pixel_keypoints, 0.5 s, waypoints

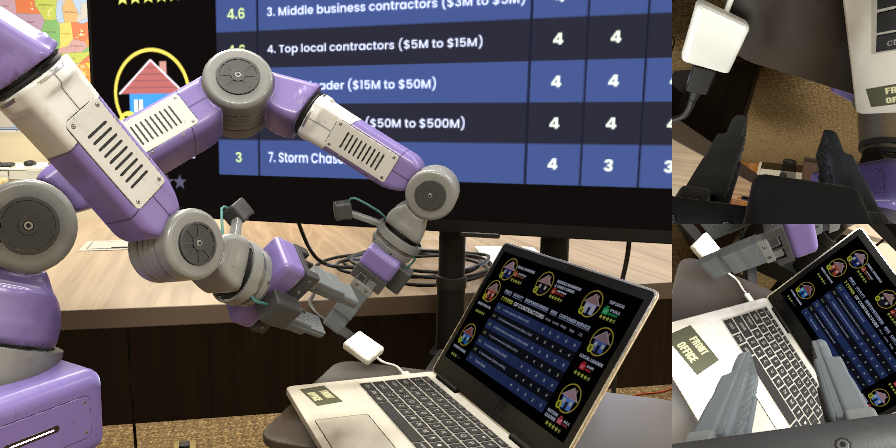R -8 101 836, 66 35 66, 68 -66 -32, 46. L 8 130 1028, -56 78 29, -23 19 -95, 60. Camera 1062, 0 -99 -14

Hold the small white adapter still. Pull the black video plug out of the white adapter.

R420570736460649702485595731 L579567506525659549555630531
